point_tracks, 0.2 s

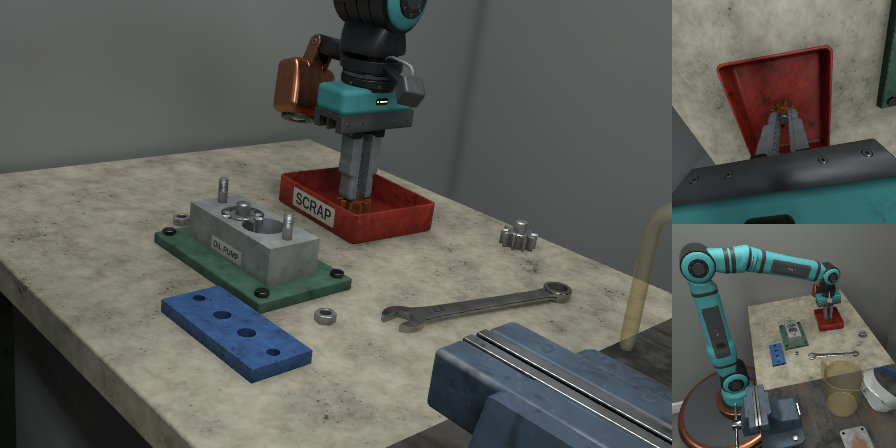R 23 -44 982, -11 93 35, -75 15 -64, 13. Camera 339, 11 -93 -35
0: (367.9, 83.8, 0.940)
1: (365.2, 183.8, 0.993)
2: (344.3, 187.3, 0.972)

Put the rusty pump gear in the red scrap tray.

0: (368.1, 84.7, 0.941)
1: (370.6, 183.7, 1.000)
2: (339.0, 188.9, 0.967)
